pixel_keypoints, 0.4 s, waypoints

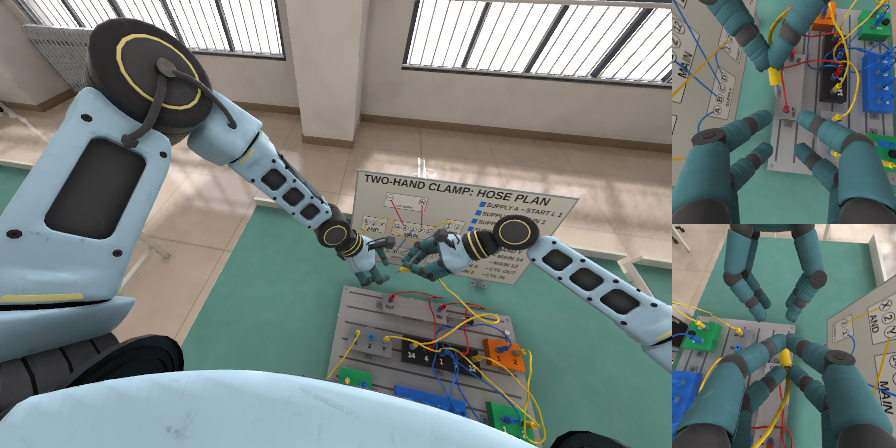R 191 103 561, -68 39 62, 8 -80 59, 0, tips 19 -3 132, 19 7 133, -19 11 133, -19 -5 132. L 110 120 578, 55 53 64, -10 81 -59, 23, tips 19 20 131, 19 -19 131, -19 -19 131, -19 18 130. Base. Camera 779, 0 -59 -81

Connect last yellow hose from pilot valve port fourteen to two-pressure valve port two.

R617547478571572503571561503t500517490i500472483m500472484r500525484 L486563532517598515518579507t500501500m500500500r500499500 B500500500
